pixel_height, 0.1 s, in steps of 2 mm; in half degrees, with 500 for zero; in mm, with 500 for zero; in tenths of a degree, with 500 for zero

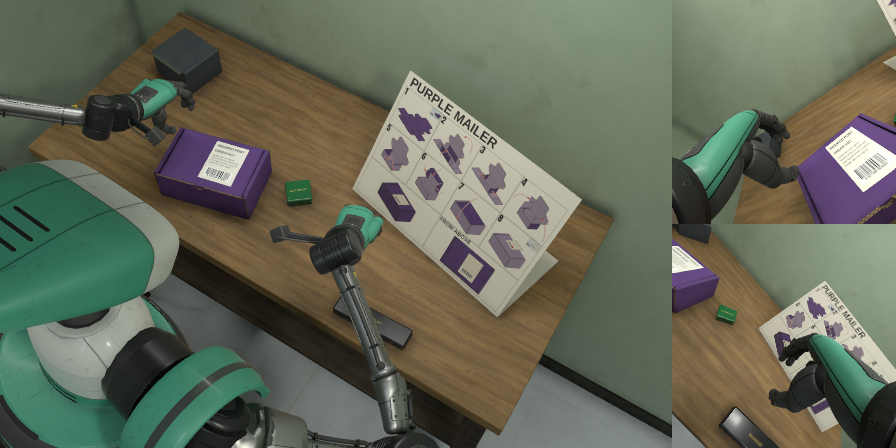R 26 1135 693, 7 99 12, 28 -13 95, 47, tips 15 17 124, 24 79 125, 7 79 125, -10 40 66, -22 39 59. L -323 1120 986, 18 94 29, -48 34 -81, 44, tips 15 -17 125, 24 -76 125, 7 -76 126, -10 -40 66, -21 -39 59. Base. Camera 2103, 0 84 54, 100 0 0

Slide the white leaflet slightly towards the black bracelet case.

R355249487500503503501t500497500i500500500m500500500r500500501l501500500 L178116492500500500499t500500500i500500500m500500500r500500500l500500500 B500500500
